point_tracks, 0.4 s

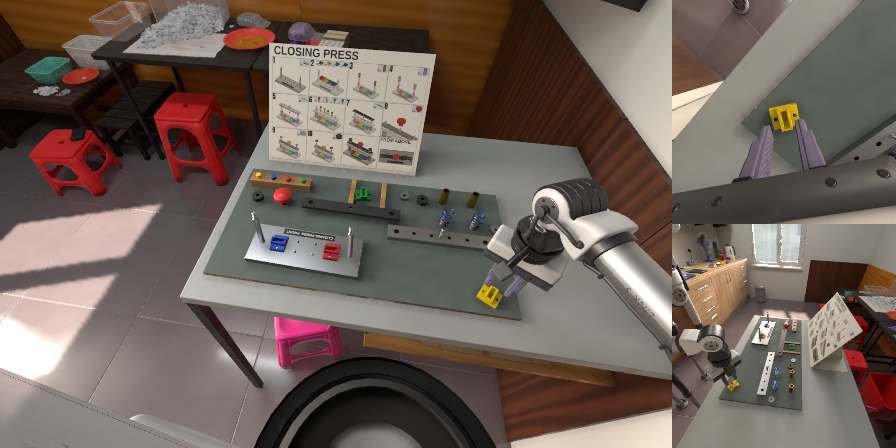R 313 115 602, 0 63 78, -76 -50 40, 28. Base. Camera 1408, 0 -63 -78
0: (529.9, 247.6, 0.509)
1: (511.9, 290.9, 0.593)
2: (487.5, 276.2, 0.612)
base: (0.000, 0.000, 0.000)

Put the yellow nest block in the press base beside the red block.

0: (521.6, 256.4, 0.532)
1: (505.4, 296.8, 0.615)
2: (482.0, 282.6, 0.635)
